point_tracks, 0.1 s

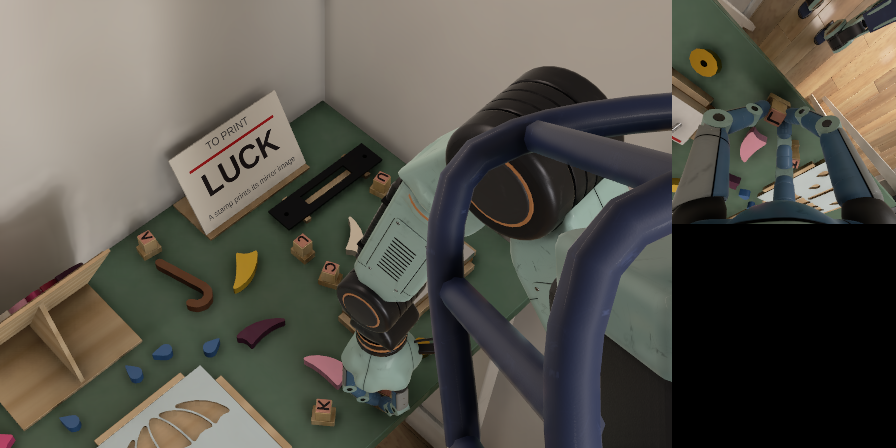R 59 220 1229, 4 61 79, -47 71 -52, 12, tips 0 -26 147, 6 4 146, -6 4 146. Camera 1152, 1 -59 -80
0: (380.7, 347.7, 1.133)
1: (386.3, 385.1, 1.237)
2: (375.2, 404.9, 1.220)
3: (0.000, -0.026, 0.147)
4: (0.006, 0.004, 0.146)
5: (-0.006, 0.004, 0.146)

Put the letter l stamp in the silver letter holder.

0: (381.4, 340.7, 1.120)
1: (384.9, 382.8, 1.221)
2: (377.8, 395.4, 1.210)
3: (0.000, -0.010, 0.141)
4: (-0.004, -0.007, 0.138)
5: (0.003, -0.007, 0.138)
